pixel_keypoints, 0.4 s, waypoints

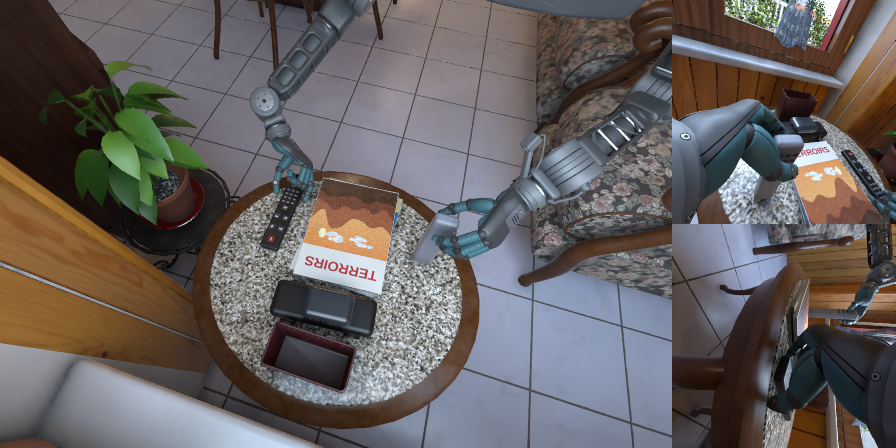R -115 -80 834, -24 95 19, 96 27 -13, 42, tips 13 7 124, 14 86 125, 7 44 74, -10 40 66. L 203 5 614, -75 9 65, 28 -85 45, 43, tips 15 -18 124, 21 -76 126, 4 -76 125, -12 -77 122. Base. Camera 1135, 2 -46 -89

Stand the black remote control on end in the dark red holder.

R466383499450450498461455502t501511500i501487500m500500499r500500501 L674494498606494485605512512t500487500i500515500m500513500r500516500 B500500500
